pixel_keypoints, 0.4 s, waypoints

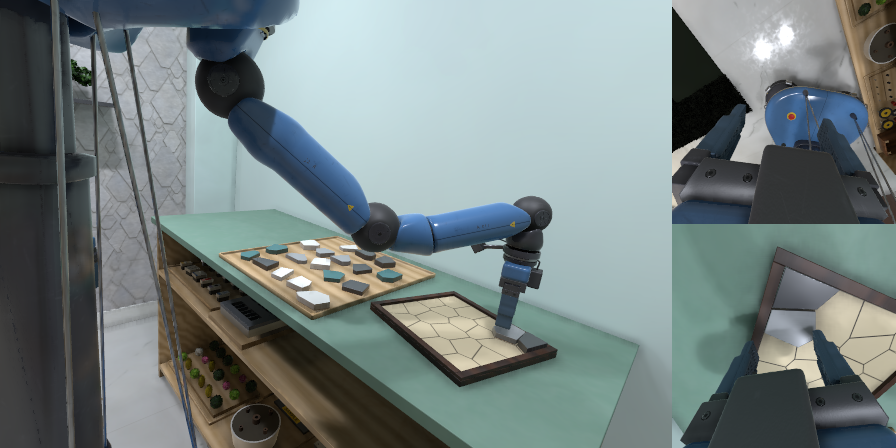R 369 197 749, -11 97 23, -54 13 -83, 71. L -687 152 905, -11 97 23, 99 9 8, 94. Base. Camera 1133, 11 -97 -23

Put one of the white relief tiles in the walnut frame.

R645532621631591621639614611 L236520500 B500500500
